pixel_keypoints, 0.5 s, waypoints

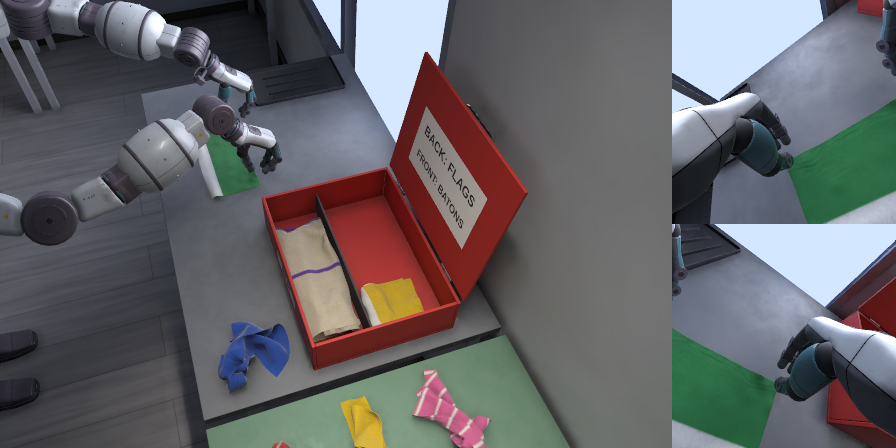R -221 -165 1652, -10 64 76, 94 -19 29, 16, tips 21 40 153, 30 76 154, 5 76 154. L -304 -344 1796, -11 65 76, -94 17 -28, 15, tips 21 -40 153, 30 -76 155, 6 -76 154. Base. Camera 1254, 0 -63 -78

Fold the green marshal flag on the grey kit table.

R398376498387422499402417503t500498500i500502500m500502500 L379295498371347491386347492t500503500i500497500m500497500 B500500500
